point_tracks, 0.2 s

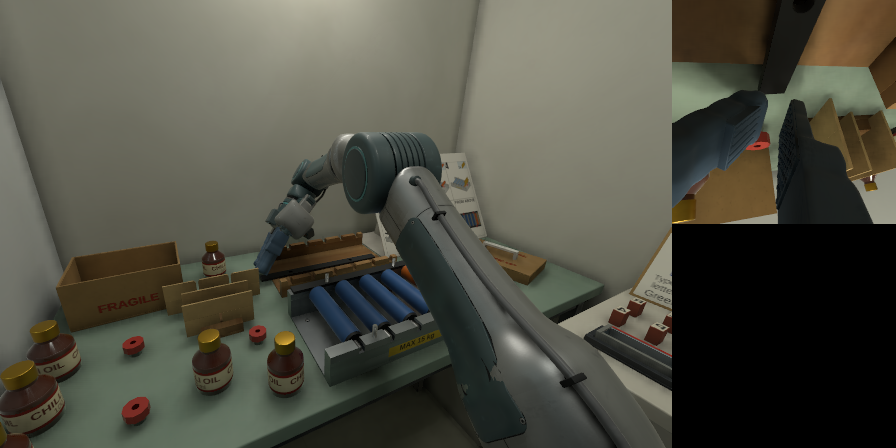R -172 103 699, -44 87 -22, 43 -1 -90, 14. Base. Camera 377, 3 -94 -34
0: (285.5, 222.1, 0.725)
1: (259.9, 266.0, 0.714)
2: (262.9, 267.8, 0.684)
base: (0.000, 0.000, 0.000)

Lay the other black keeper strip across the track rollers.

0: (285.7, 219.4, 0.720)
1: (259.7, 263.2, 0.713)
2: (262.7, 265.4, 0.682)
